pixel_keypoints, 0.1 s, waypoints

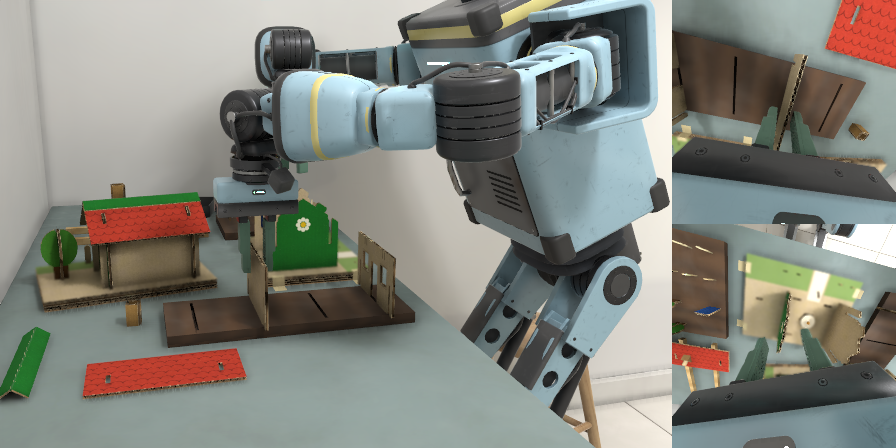R -81 -110 1267, 0 97 24, 66 18 -73, 47. L -112 55 969, -1 97 24, -96 6 -28, 20. Base. Camera 361, 1 -97 -24

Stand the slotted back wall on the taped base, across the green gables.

R454302547440393538470396557 L418433501406558501433555500 B501499500
